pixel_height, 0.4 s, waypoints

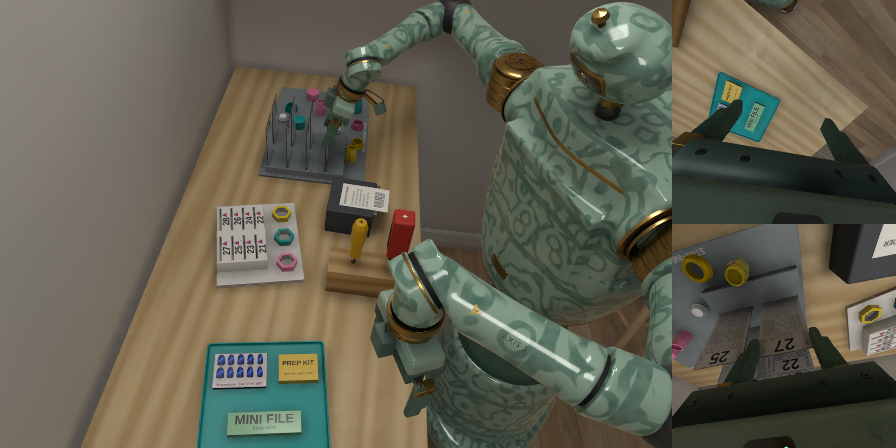R 45 823 1084, -32 95 3, -8 0 -100, 68. L 139 678 361, 0 100 0, 30 0 -95, 110. Base. Camera 955, 6 73 68, 100 -8 0

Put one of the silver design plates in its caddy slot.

R327118174500500500490 L395368277 B500500500
